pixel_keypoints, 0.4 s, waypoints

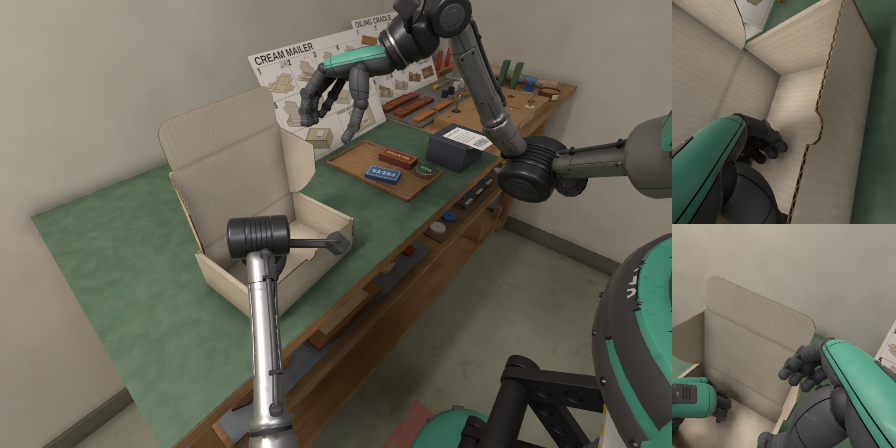R -15 -154 520, -32 86 39, -85 -44 28, 59, tips 15 9 125, 20 82 125, 4 83 126, -12 83 122, -27 83 111. L -117 93 599, -15 75 64, 11 66 -74, 70, tips 13 -3 124, 20 -87 125, 4 -88 125, -12 -89 121, -28 -91 108. Base. Camera 477, -1 -76 -65

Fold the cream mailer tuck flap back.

R479187470465325477433297469t500506500i500493500m500492500r500492500l499508498 L437516523434616522436563515t502496500i501500501m500500500r500500500l500499500 B500500500
